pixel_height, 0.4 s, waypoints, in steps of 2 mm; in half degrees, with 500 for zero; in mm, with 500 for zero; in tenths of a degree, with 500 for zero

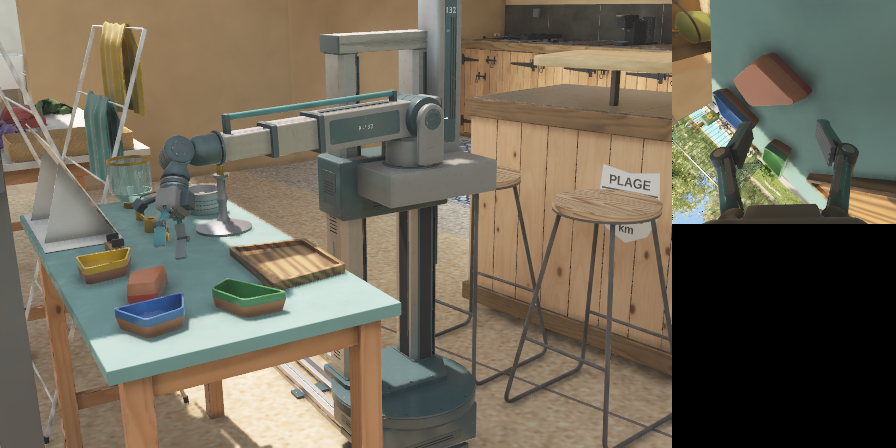R -371 513 1607, 0 79 -62, 33 58 74, 74. Base. Camera 1368, -1 28 96, 100 3 0

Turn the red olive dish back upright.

R157250428489545455508 B499500500
